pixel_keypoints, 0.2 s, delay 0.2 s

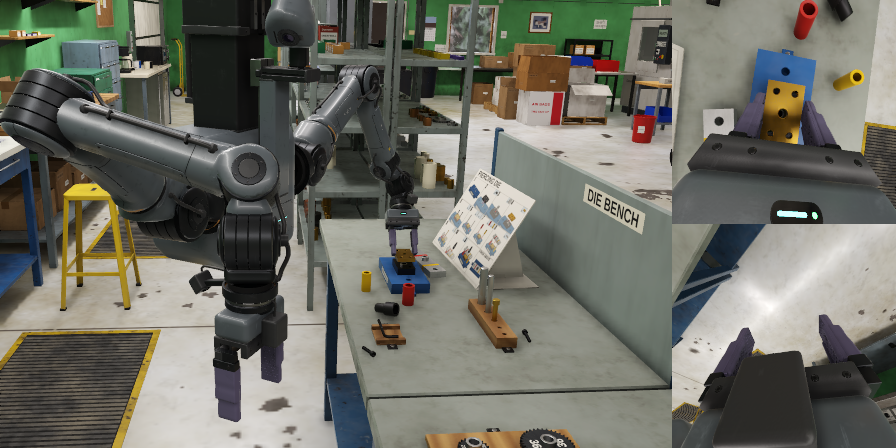R -111 219 875, -3 96 29, -42 26 -87, 94. L 200 79 1945, 3 95 -30, -100 0 -10, 52. Base. Camera 730, 3 -96 -29

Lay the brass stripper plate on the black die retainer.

R414621500 L564485502557543502578542502 B500500500
